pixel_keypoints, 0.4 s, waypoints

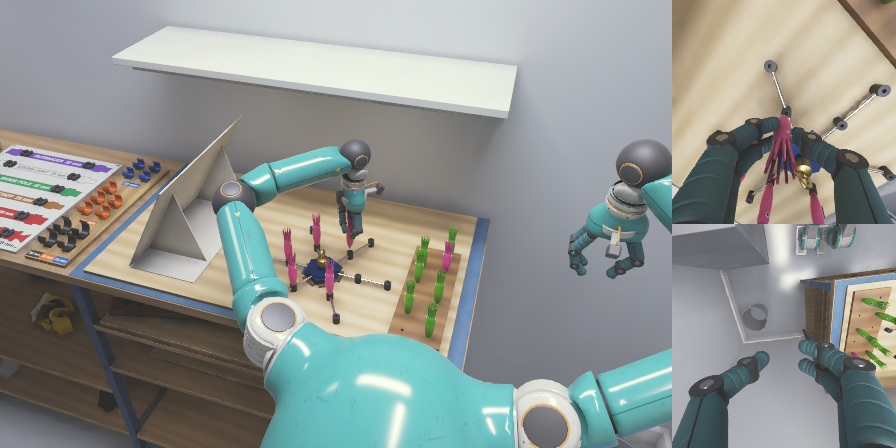R 460 76 967, 6 70 72, -92 -23 30, 31, tips 0 -25 145, 12 24 147, -12 23 147. L 38 17 1416, -3 76 65, 33 62 -71, 9, tips 0 14 144, 12 -12 146, -12 -12 146. Base. Camera 975, 0 -80 -60

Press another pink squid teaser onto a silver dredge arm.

R780492500772567501745558499t500501500i500500500m500500500 L515454506515515504513508500t500463475i500531482m500530483 B500500500
